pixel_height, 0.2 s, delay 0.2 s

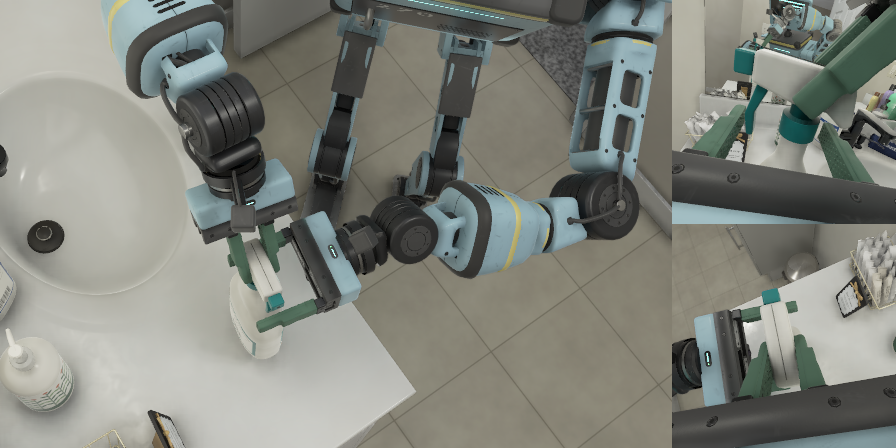R 6 976 357, 22 85 -48, -91 0 -41, 24. L -1 1021 342, -91 1 -42, -42 1 91, 81. Camera 1262, 9 92 39, 100 -10 0

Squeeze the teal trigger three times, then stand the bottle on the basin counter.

R258263290499500500477 L252288242499501500439
